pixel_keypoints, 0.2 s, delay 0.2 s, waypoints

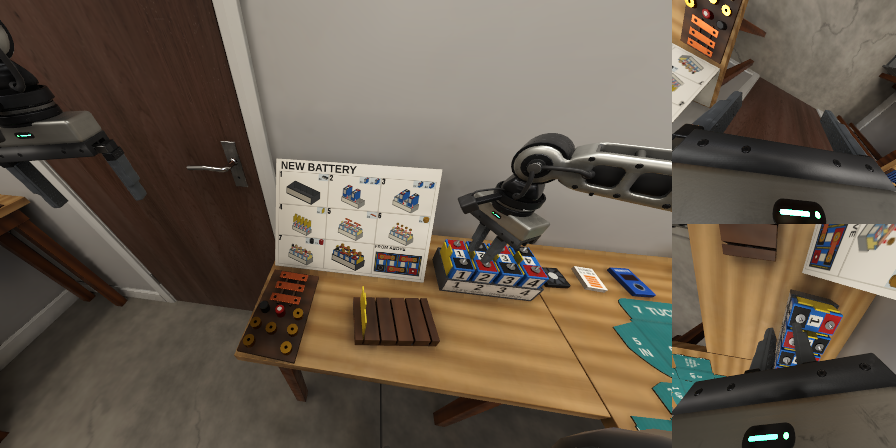R 306 58 471, 0 74 67, -32 -64 70, 24. L -393 -48 369, 0 74 67, -98 12 -13, 110. Base. Camera 535, 0 -74 -67

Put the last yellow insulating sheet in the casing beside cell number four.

R626487441601567450604543451 L196341499217461500305450500 B500500500
